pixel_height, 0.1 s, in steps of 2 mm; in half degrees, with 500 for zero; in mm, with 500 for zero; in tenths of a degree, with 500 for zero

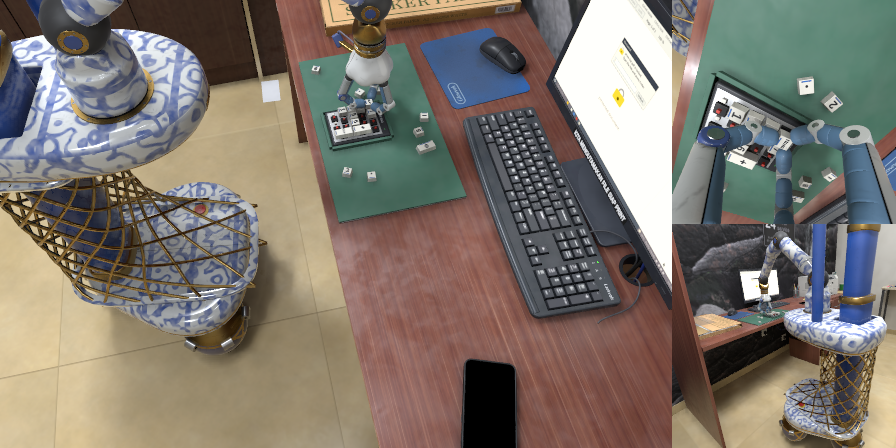R 30 885 831, 0 100 -1, 98 0 21, 16, tips 0 -15 132, 14 8 133, -14 8 133. Base. Camera 1672, -4 85 52, 100 4 0

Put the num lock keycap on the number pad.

R368104393500500500503t500498500i502501500m498501500 B500500500
